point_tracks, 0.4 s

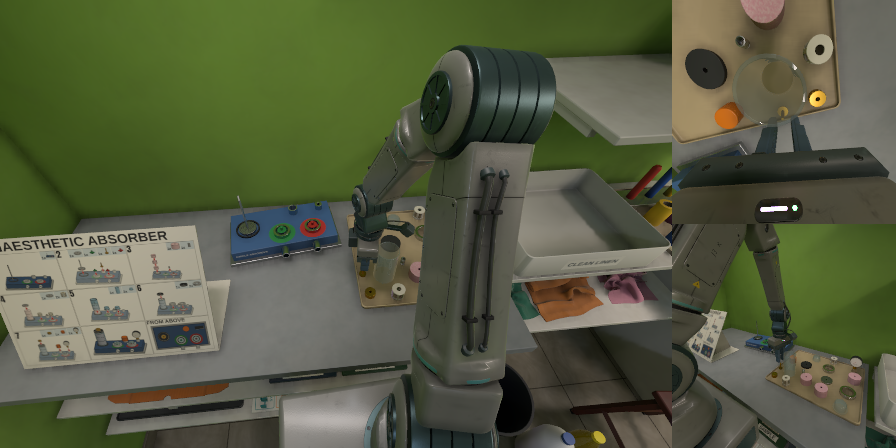R 74 99 805, -1 68 74, -8 73 -68, 19. Base. Camera 723, 0 -68 -73
0: (367.5, 230.7, 0.717)
1: (363.7, 255.1, 0.819)
2: (363.5, 267.3, 0.792)
base: (0.000, 0.000, 0.000)

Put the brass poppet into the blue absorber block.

0: (366.4, 234.4, 0.731)
1: (362.9, 258.4, 0.831)
2: (362.6, 269.6, 0.807)
